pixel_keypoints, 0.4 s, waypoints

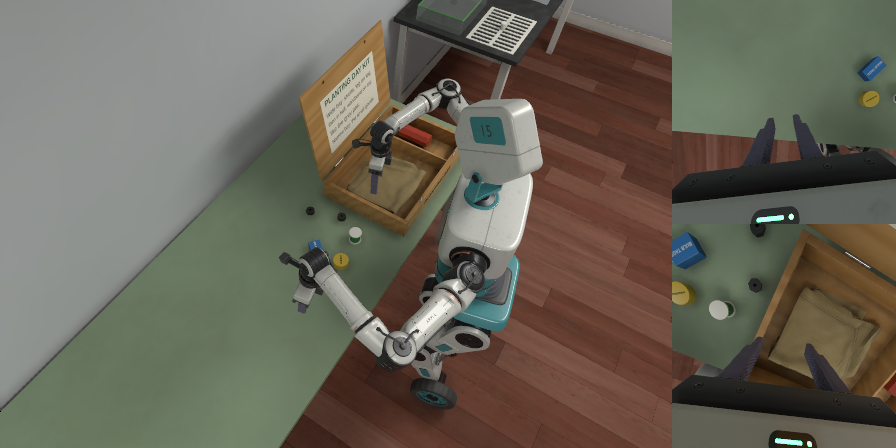R 152 -157 1909, 0 57 82, 27 -79 55, 79. L -93 236 1523, -14 54 83, 35 -76 55, 34. Base. Camera 1621, 0 -58 -81

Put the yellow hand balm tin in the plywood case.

R523452461520497463524469462 L472590500472605500465628500 B500500500
